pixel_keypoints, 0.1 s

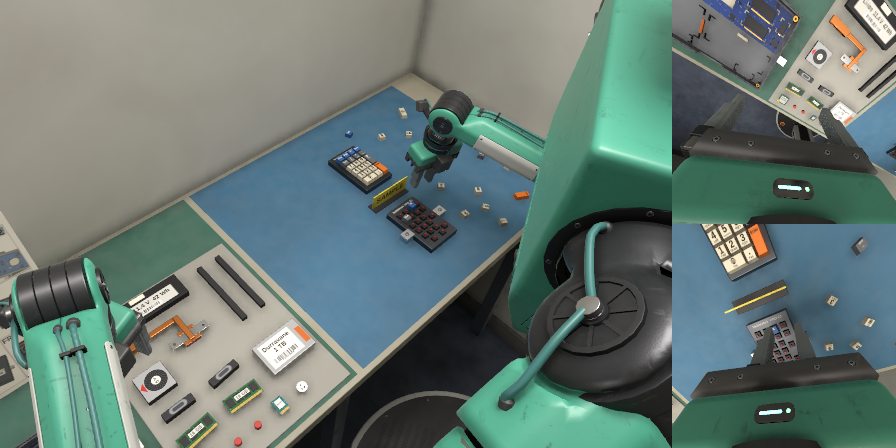R 196 -103 1222, -14 54 83, 86 -35 37, 30. L -289 211 702, -5 65 76, 39 -69 61, 110. Base. Camera 943, 6 -65 -76

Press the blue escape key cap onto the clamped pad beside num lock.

R612359529586412532606405528 L253672501310677500246806500 B500500500
